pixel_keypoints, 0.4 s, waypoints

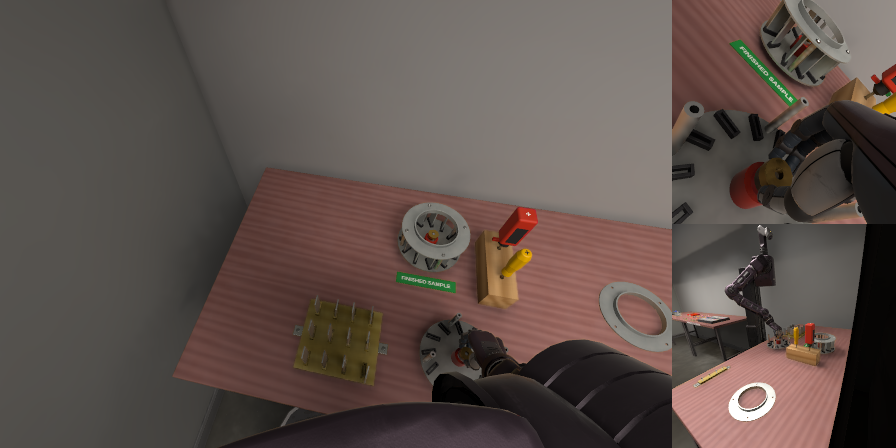R 286 283 680, 0 55 83, 10 -83 55, 19, tips 13 23 104, 20 55 105, 4 55 105, -8 34 51, -18 33 45. Base. Head -14 56. Camera 798, 0 -55 -83

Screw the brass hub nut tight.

R650670501627707499631674503t499495500i500505501m500506500r500500500l500500501 B500500500
